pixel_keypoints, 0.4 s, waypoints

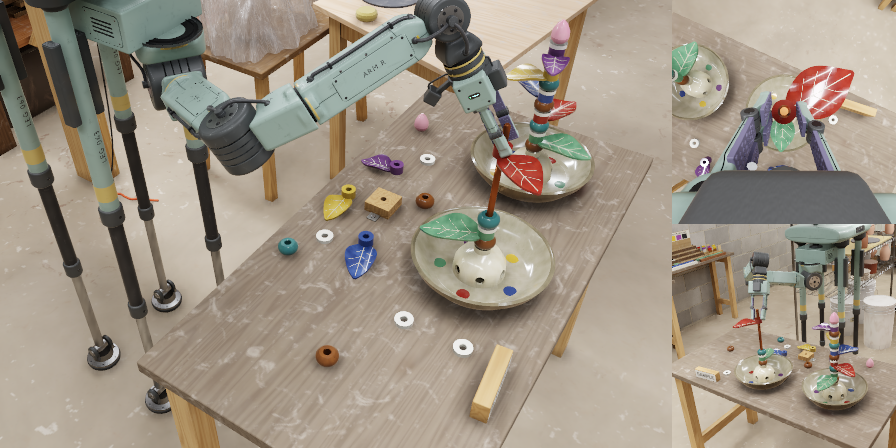R 280 -142 1174, 50 70 52, -16 66 -73, 31. Base. Camera 998, 0 -74 -67

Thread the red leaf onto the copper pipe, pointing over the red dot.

R635308530664387516659407524 B500500500
